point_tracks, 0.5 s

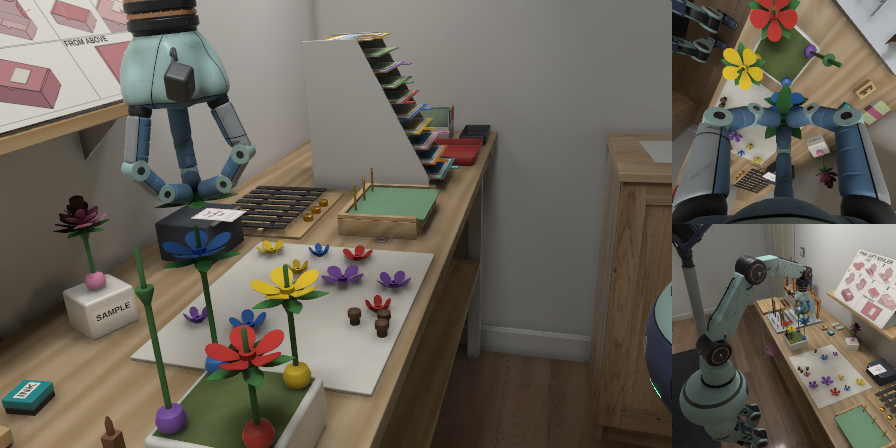R -132 -25 567, 9 93 35, -97 1 23, 8, tips 0 -13 132, 10 6 132, -11 6 132. Base. Camera 1236, -7 -93 -36
0: (170.6, 66.1, 0.526)
1: (208.5, 196.5, 0.564)
2: (180.6, 197.2, 0.570)
3: (0.000, -0.013, 0.132)
4: (0.010, 0.006, 0.132)
5: (-0.011, 0.006, 0.132)
base: (0.000, 0.000, 0.000)

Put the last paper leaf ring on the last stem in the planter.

0: (122.2, 76.4, 0.484)
1: (164.4, 216.9, 0.521)
2: (138.0, 217.3, 0.527)
3: (0.000, -0.011, 0.131)
4: (0.008, 0.004, 0.130)
5: (-0.010, 0.006, 0.132)
